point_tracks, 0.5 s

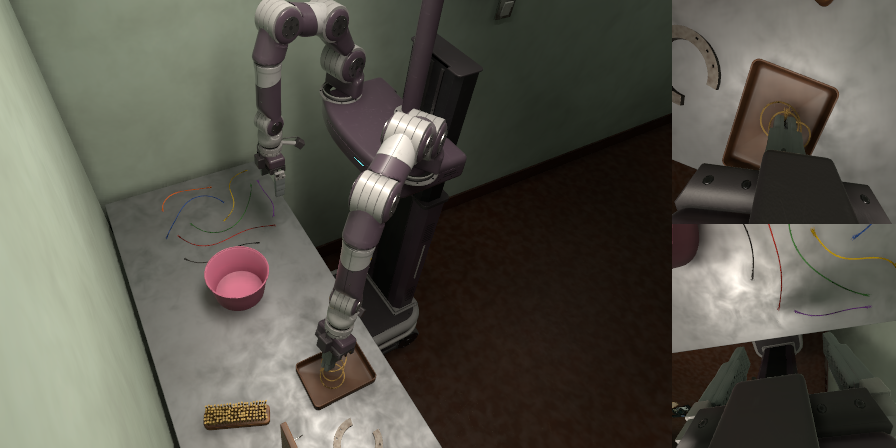R -195 -130 1481, -6 66 75, -50 -67 55, 94. L -19 355 1229, -19 82 54, -63 -52 58, 2. Base. Camera 1227, 6 -66 -75
0: (269.6, 150.2, 1.391)
1: (279.4, 192.3, 1.449)
2: (263.6, 169.1, 1.512)
10: (336.5, 329.7, 1.164)
11: (324.8, 359.8, 1.236)
12: (330.2, 365.8, 1.223)
base: (0.000, 0.000, 0.000)

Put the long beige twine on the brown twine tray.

0: (269.5, 150.2, 1.391)
1: (279.3, 192.3, 1.449)
2: (263.5, 169.1, 1.512)
10: (332.9, 338.4, 1.191)
11: (321.4, 367.1, 1.263)
12: (326.7, 373.8, 1.248)
